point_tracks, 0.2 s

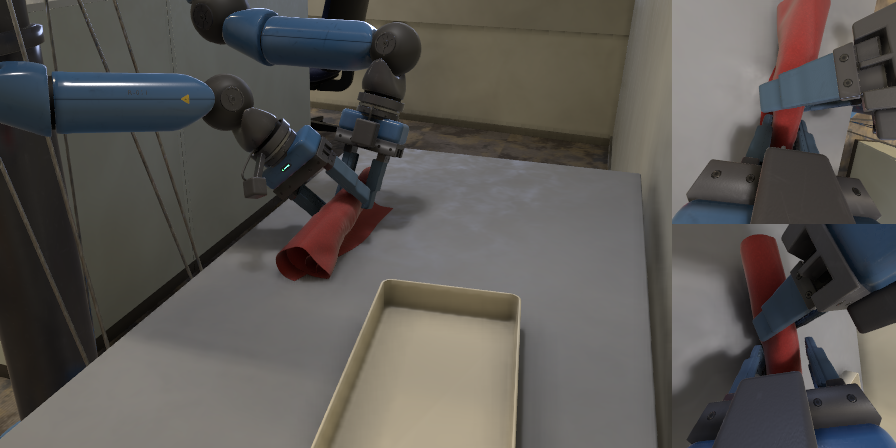R 13 -28 979, 72 60 34, 67 -50 -54, 58. L 29 -41 1013, -26 95 15, -91 -29 29, 33. Base. Camera 428, -1 -91 -41
0: (282.1, 150.8, 0.938)
1: (326.0, 217.5, 1.000)
2: (362.7, 189.5, 0.958)
10: (375.5, 117.6, 0.995)
11: (338.1, 190.8, 1.021)
12: (370.3, 200.7, 1.006)
base: (0.000, 0.000, 0.000)

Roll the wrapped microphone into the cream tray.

0: (273.6, 160.8, 0.949)
1: (329.2, 221.5, 1.000)
2: (359.2, 186.3, 0.958)
10: (385.0, 120.0, 0.991)
11: (341.1, 189.0, 1.018)
12: (366.7, 200.5, 1.009)
